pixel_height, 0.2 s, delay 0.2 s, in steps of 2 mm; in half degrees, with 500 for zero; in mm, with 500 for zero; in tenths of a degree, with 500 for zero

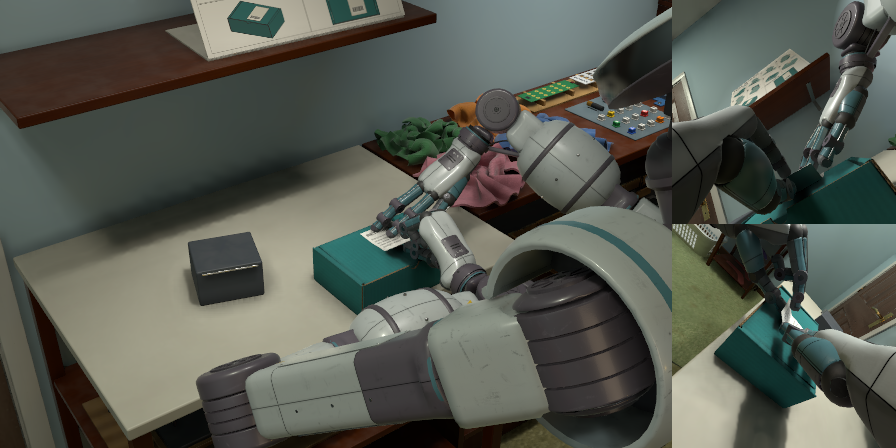R 174 882 1434, -18 97 15, -82 -6 -57, 36, tips 73 128 92, 38 179 118, 7 189 125. L 117 829 1290, -50 50 71, 29 87 -41, 0, tips 22 -46 153, 24 -70 154, 9 -56 78. Base. Camera 1732, -1 52 85, 100 2 0

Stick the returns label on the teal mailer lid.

R431225420504500494485t500500500i504491508m500499502 L408239451500500500507t498508500i499494500m500502512 B500500500
